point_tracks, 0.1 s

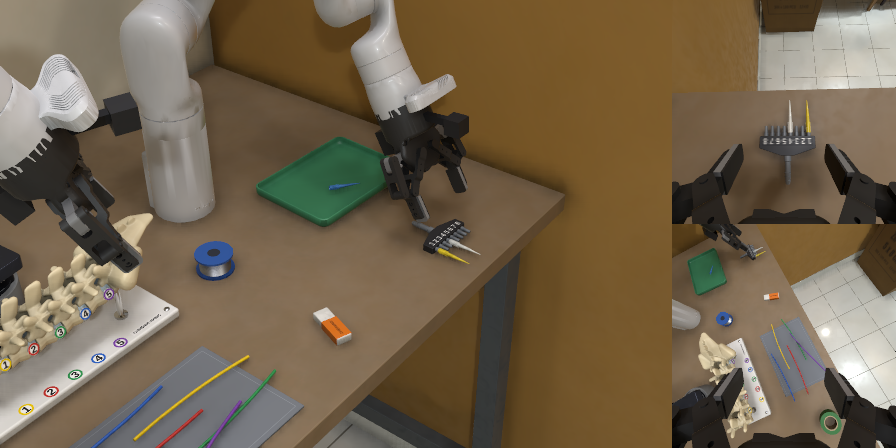R -211 4 924, 40 53 75, 43 61 -66, 85. L 147 -36 1380, 40 88 23, -65 46 -61, 85. Camera 1640, -3 -81 -58
0: (31.3, 153.7, 0.834)
1: (96.9, 194.2, 0.959)
2: (128.4, 262.7, 0.889)
10: (406.3, 120.1, 1.351)
11: (416.9, 214.3, 1.347)
12: (460.5, 181.3, 1.412)

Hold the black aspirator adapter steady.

0: (31.3, 153.5, 0.834)
1: (96.9, 194.0, 0.959)
2: (128.4, 262.5, 0.889)
10: (407.1, 137.3, 1.360)
11: (417.6, 230.9, 1.356)
12: (460.8, 197.3, 1.421)
